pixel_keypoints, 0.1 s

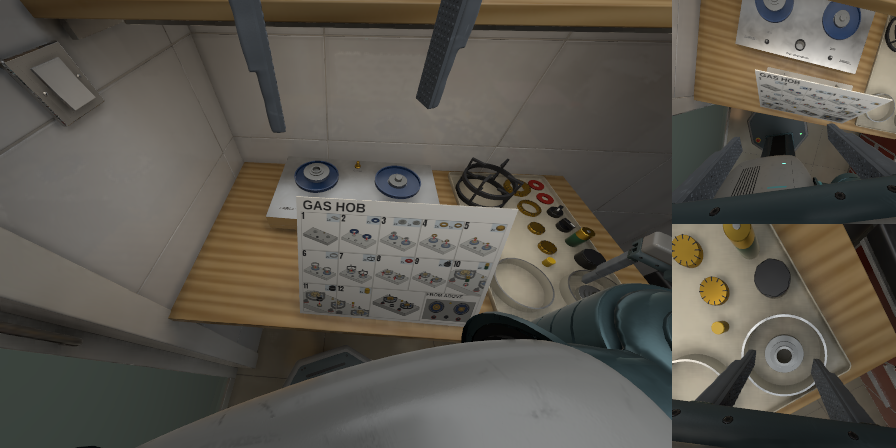R 656 160 531, 1 60 80, 71 56 -42, 84. L 18 -106 191, 1 60 80, 96 -22 16, 128. Base. Camera 585, 0 -60 -80

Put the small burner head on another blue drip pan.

R829569515745579512798624513 L540061495597297498433333498 B500500500
